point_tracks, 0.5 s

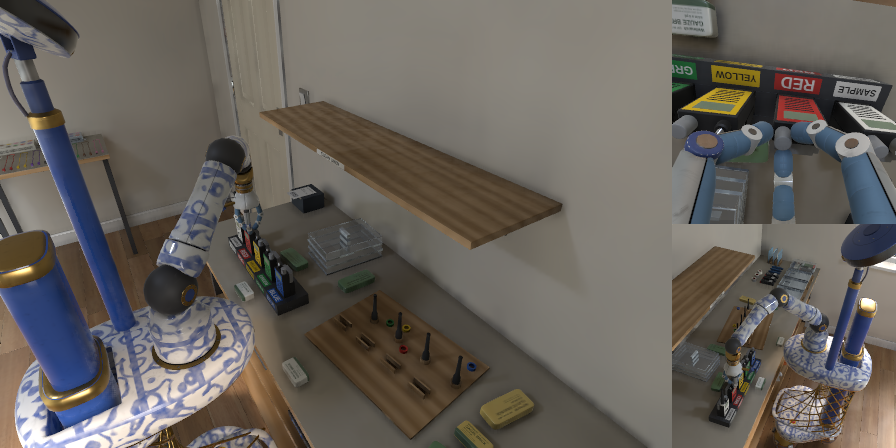R -305 13 1477, 2 86 51, -14 -51 85, 19, tips 0 -20 146, 15 7 147, -15 8 146. Base. Camera 915, -2 -86 -51
0: (244.6, 196.5, 1.416)
1: (249.0, 229.5, 1.460)
2: (249.3, 223.8, 1.494)
3: (0.000, -0.020, 0.146)
4: (0.015, 0.007, 0.147)
5: (-0.015, 0.008, 0.146)
base: (0.000, 0.000, 0.000)

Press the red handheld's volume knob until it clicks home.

0: (244.4, 192.5, 1.407)
1: (248.9, 226.1, 1.450)
2: (249.2, 219.9, 1.487)
3: (0.000, -0.020, 0.147)
4: (0.017, 0.009, 0.147)
5: (-0.017, 0.010, 0.146)
